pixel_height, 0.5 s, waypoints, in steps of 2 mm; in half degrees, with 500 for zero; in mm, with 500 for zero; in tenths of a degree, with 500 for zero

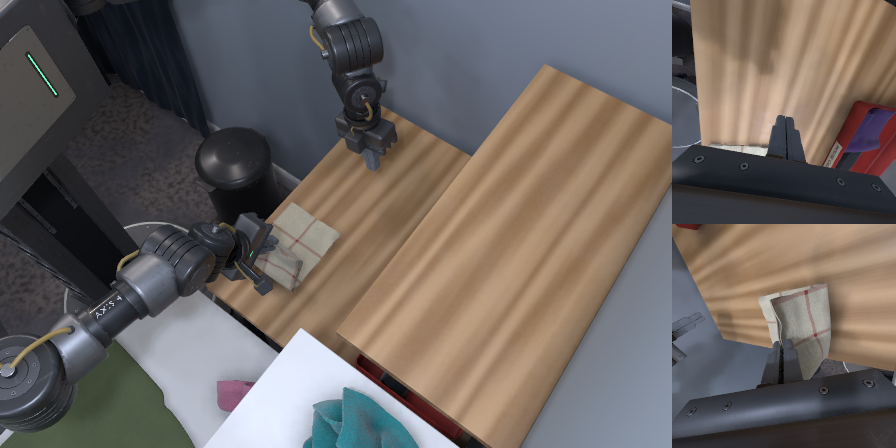R -150 932 454, 35 81 47, -49 58 -65, 3. L 49 934 633, 16 98 -12, 78 -20 -59, 0. Base. Camera 1842, -2 88 47, 100 3 0

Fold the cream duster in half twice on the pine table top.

R285232442490500507501 L372162454500500500505 B500500500
